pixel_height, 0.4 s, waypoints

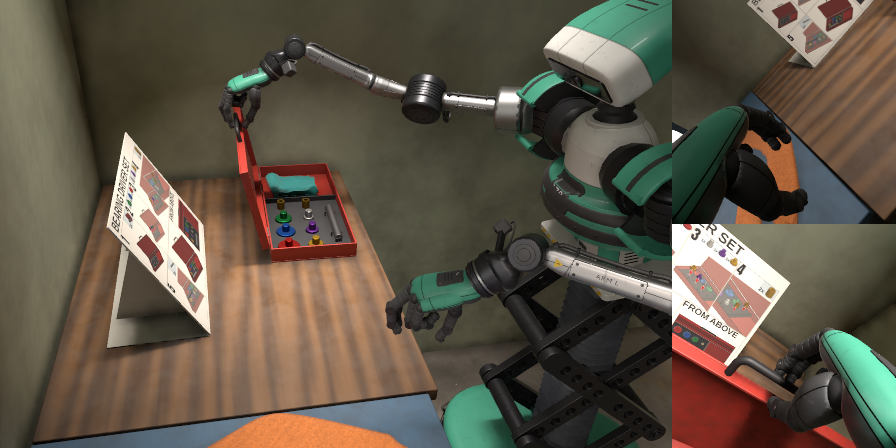R -218 548 1381, -18 98 -3, -97 -18 -17, 15, tips 15 31 124, 24 61 126, 6 61 125, -10 40 66, -21 39 59. L 151 643 756, -17 98 2, 97 17 -14, 54, tips 15 -12 124, 24 -81 125, 6 -81 125, -10 -40 66, -22 -39 59. Base. Camera 810, 1 51 86, 100 -3 0

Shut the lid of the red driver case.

R238121263500500500493t500506500i500498500m500499500r500500500l501500500 L419328168500500500501t500500500i500500500m500500500r500500500l500500500 B500500500
